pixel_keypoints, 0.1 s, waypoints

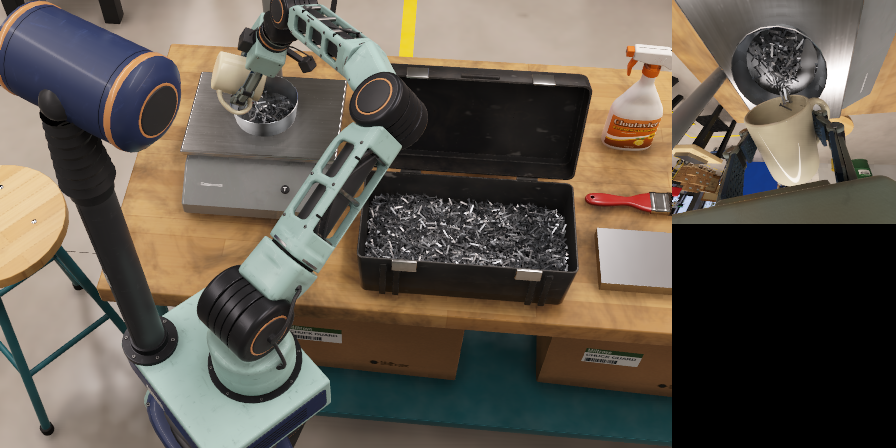R -190 -283 1807, -42 32 85, -10 91 -39, 73. Camera 2282, -2 -59 -81

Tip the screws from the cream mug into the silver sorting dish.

R434249501410260497404313500
